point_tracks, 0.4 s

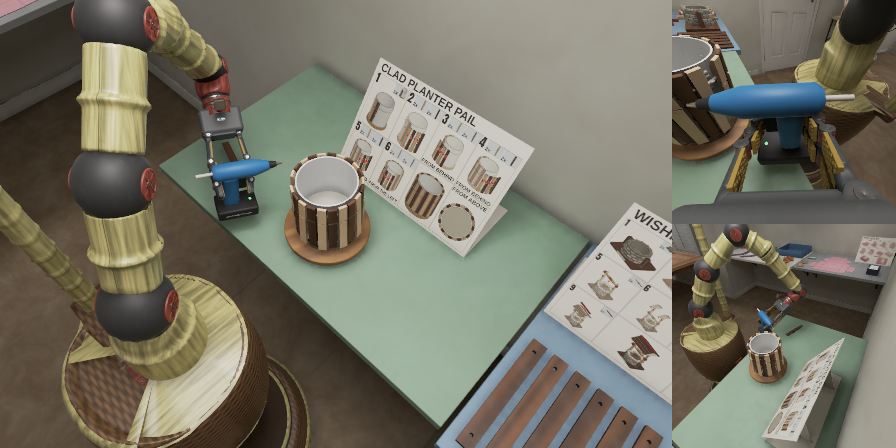R -227 -83 1078, 22 97 -6, -94 20 -30, 53. Base. Camera 1001, 0 -55 -83
0: (222.6, 134.6, 1.084)
1: (249.8, 183.3, 1.088)
2: (217.3, 189.0, 1.067)
base: (0.000, 0.000, 0.000)

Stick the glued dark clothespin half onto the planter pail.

0: (219.2, 148.3, 1.050)
1: (241.1, 201.3, 1.051)
2: (206.8, 203.8, 1.032)
